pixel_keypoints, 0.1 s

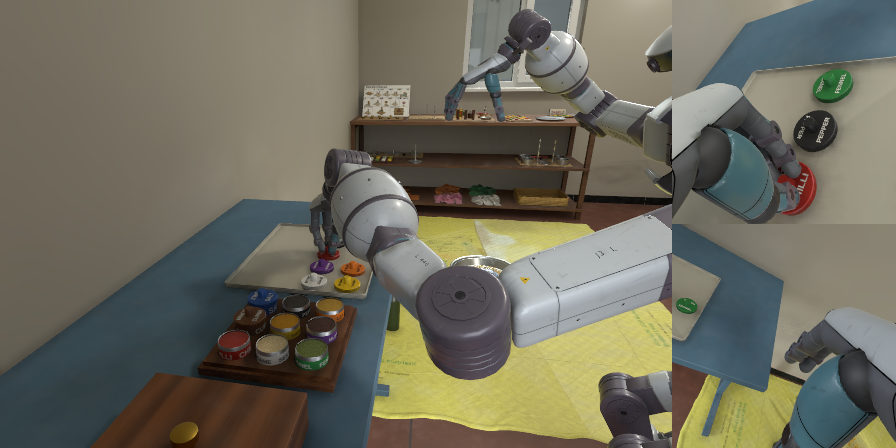R 400 -314 1240, 2 94 35, -91 -12 39, 119, tips 21 -14 152, 30 130 154, 6 130 155. L -17 54 1088, 2 94 35, 55 28 -79, 6, tips 21 -45 153, 34 -70 155, 9 -73 154. Base. Camera 1265, -2 -94 -35

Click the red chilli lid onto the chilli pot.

R641271500 L491463500494532503491529497t502486496i499506497m500506497 B500500500
